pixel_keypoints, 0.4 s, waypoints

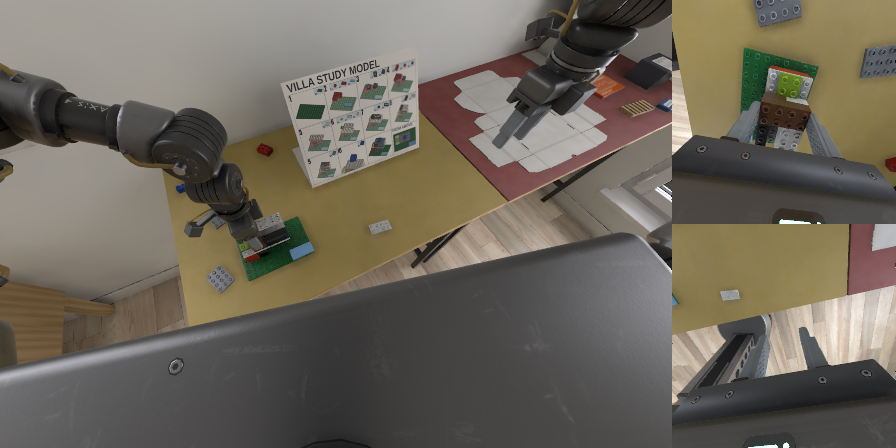R 328 -165 435, -1 47 89, 90 -39 21, 42. L -210 25 589, -1 46 89, -44 -80 41, 63. Camera 624, 0 -46 -89

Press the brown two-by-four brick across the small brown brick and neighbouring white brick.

R728266502660374502684359502 L399477502411492505422536498
